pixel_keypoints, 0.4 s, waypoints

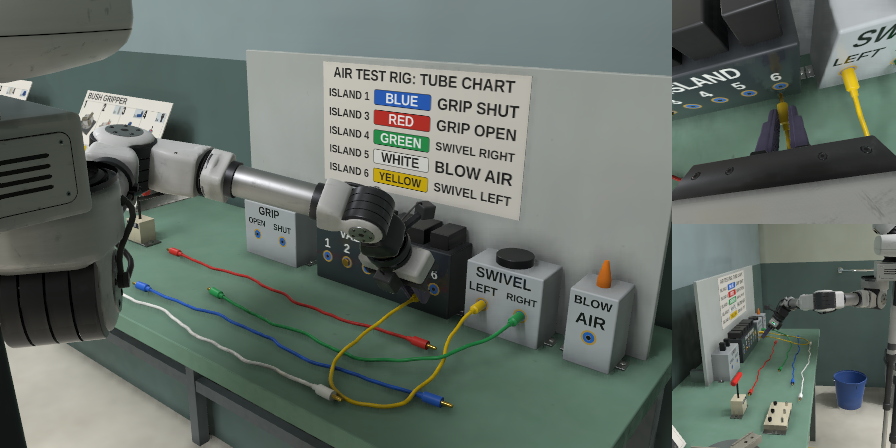R 135 114 1083, 40 57 72, 77 22 -60, 14. Base. Camera 521, -1 -95 -33

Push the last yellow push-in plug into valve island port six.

R557543503576599499586604507 B500500500
